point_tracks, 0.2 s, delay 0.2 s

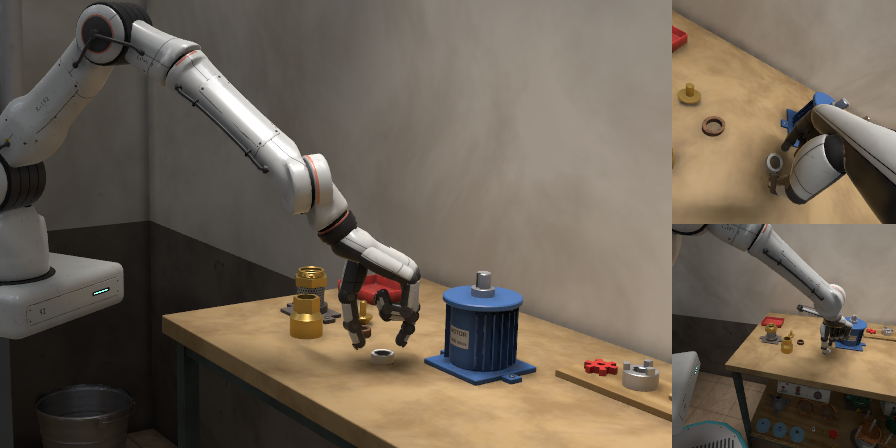R 73 183 1830, -2 98 19, 98 -2 21, 30, tips 21 31 177, 21 102 178, 9 62 105, -14 57 94, -30 56 85. Base. Camera 585, 2 -98 -20
0: (381.7, 263.4, 1.808)
1: (365.0, 335.7, 1.825)
2: (394.4, 334.4, 1.836)
3: (0.021, 0.031, 0.177)
4: (0.021, 0.102, 0.178)
5: (0.009, 0.062, 0.105)
6: (-0.014, 0.057, 0.094)
7: (-0.030, 0.056, 0.085)
base: (0.000, 0.000, 0.000)

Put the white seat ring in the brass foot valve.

0: (382.7, 266.8, 1.811)
1: (366.2, 338.9, 1.828)
2: (395.1, 337.6, 1.838)
4: (0.021, 0.101, 0.178)
5: (0.009, 0.062, 0.106)
6: (-0.014, 0.057, 0.093)
